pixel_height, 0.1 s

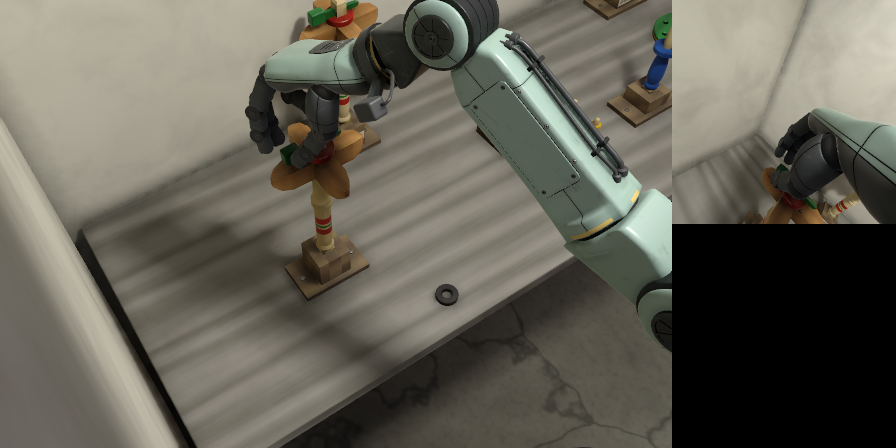R -80 622 571, -27 96 -9, -80 -17 57, 20, tips 19 36 148, 31 76 150, 8 76 150, -13 49 79. Camera 925, -3 81 59, 100 4 0

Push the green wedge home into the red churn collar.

R283125337500500500501t500500500i500500500m500500500r500500500
